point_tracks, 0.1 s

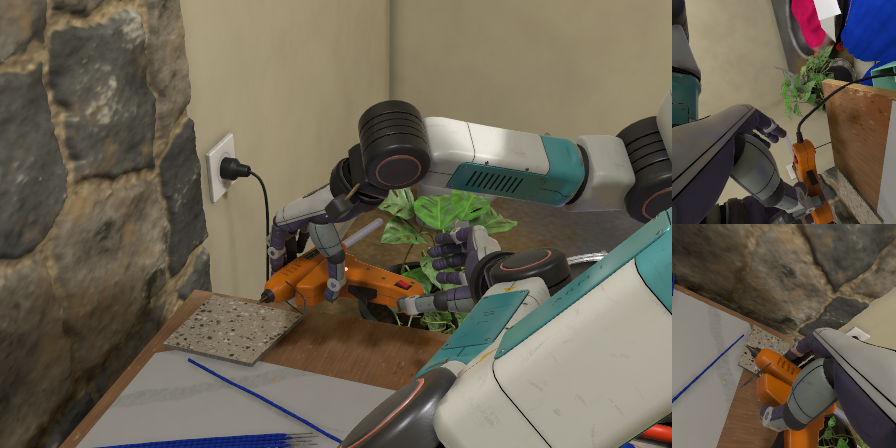R -38 67 1058, -2 90 43, -81 -27 52, 62, tips 16 9 123, 21 85 123, 4 86 123, -12 86 120, -28 88 104. L 103 72 1003, -75 16 65, -57 35 -74, 68, tips 15 -7 121, 21 -90 123, 4 -91 122, -12 -89 120, -27 -88 105. Camera 689, -3 -87 -50
0: (304.1, 186.8, 1.006)
1: (330.9, 289.5, 1.037)
2: (276.6, 268.9, 1.079)
3: (0.016, 0.009, 0.123)
4: (0.021, 0.085, 0.123)
5: (0.004, 0.086, 0.123)
6: (-0.012, 0.086, 0.120)
7: (-0.028, 0.088, 0.104)
10: (518.9, 273.9, 0.926)
11: (405.8, 303.1, 0.970)
12: (444.3, 271.2, 1.036)
13: (0.015, -0.007, 0.121)
14: (0.021, -0.090, 0.123)
15: (0.004, -0.091, 0.122)
16: (-0.012, -0.089, 0.120)
17: (-0.027, -0.088, 0.105)

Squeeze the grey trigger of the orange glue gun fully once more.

0: (271.5, 185.2, 1.022)
1: (295.3, 283.7, 1.059)
2: (252.6, 267.3, 1.093)
3: (0.016, 0.043, 0.114)
4: (0.021, 0.065, 0.122)
5: (0.004, 0.073, 0.121)
6: (-0.013, 0.082, 0.120)
10: (537.7, 280.3, 0.879)
11: (416.7, 311.6, 0.922)
12: (458.3, 275.9, 0.991)
13: (0.015, -0.004, 0.121)
14: (0.021, -0.092, 0.122)
15: (0.004, -0.092, 0.122)
16: (-0.012, -0.092, 0.119)
17: (-0.028, -0.091, 0.103)
